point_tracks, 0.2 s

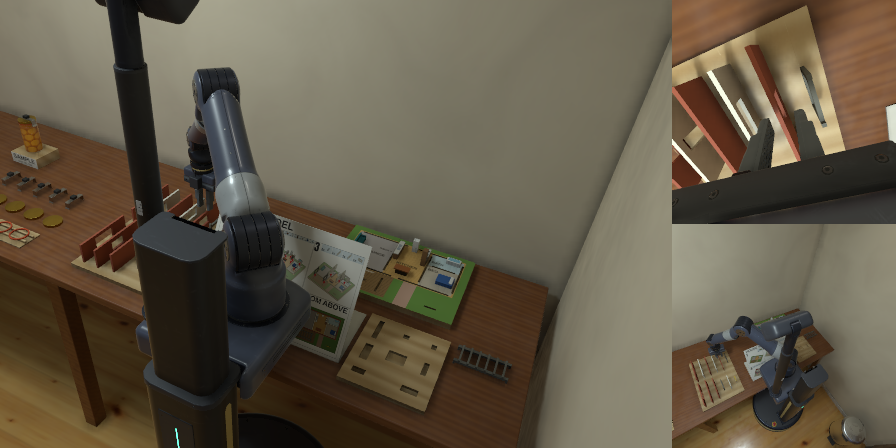R -399 -60 1703, -8 82 56, 87 33 -36, 26. Base. Camera 1062, 8 -81 -57
0: (202.0, 168.8, 1.636)
1: (198.2, 201.0, 1.711)
2: (210.1, 205.8, 1.695)
base: (0.000, 0.000, 0.000)

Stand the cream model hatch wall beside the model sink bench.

0: (187.7, 166.8, 1.643)
1: (184.7, 198.9, 1.719)
2: (197.0, 203.1, 1.704)
